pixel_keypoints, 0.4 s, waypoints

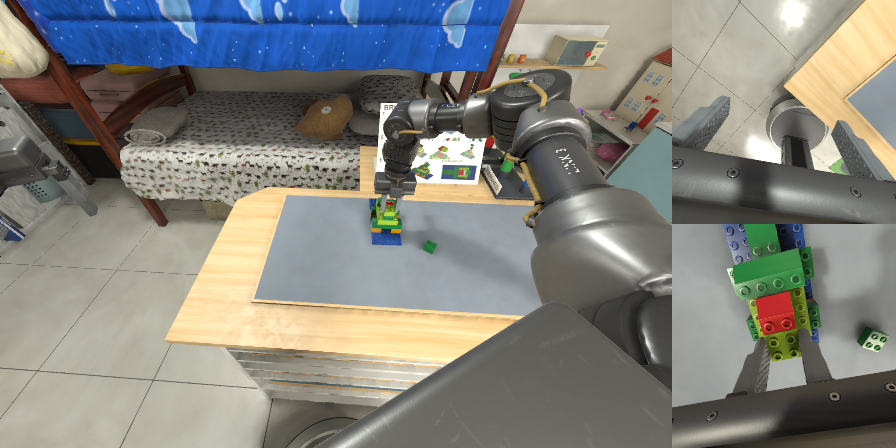R 167 -49 799, 0 69 72, 100 4 -4, 30. L -469 -9 413, 0 70 72, 90 -31 30, 110. Base. Head -26 46. Camera 650, 0 -70 -72

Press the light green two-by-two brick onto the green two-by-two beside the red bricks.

R559428501542475500562475499 L141389506259471504160508504 B500500500 E501500
